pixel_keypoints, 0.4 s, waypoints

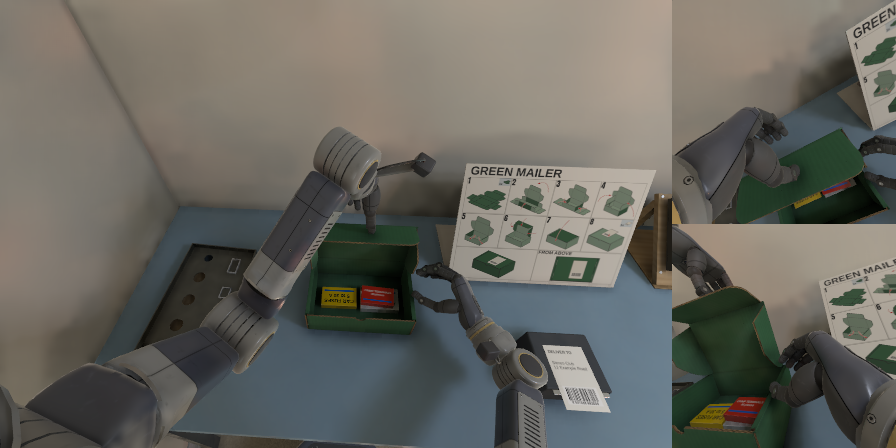R 189 135 686, -78 -11 62, 27 -95 17, 33, tips 17 24 124, 21 72 125, 4 72 125, -13 73 122, -27 75 109. L 71 -16 615, 17 71 69, -6 70 -71, 50, tips 15 -14 124, 21 -79 126, 4 -80 126, -12 -80 122, -27 -82 109. Base. Camera 1503, 0 -66 -75

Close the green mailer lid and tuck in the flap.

R637610511578616510585568515t475480497i500499500m500502500r500500500l500500500 L528443482534534488534491492t500500500i500500500r500500500l500500500 B499500500
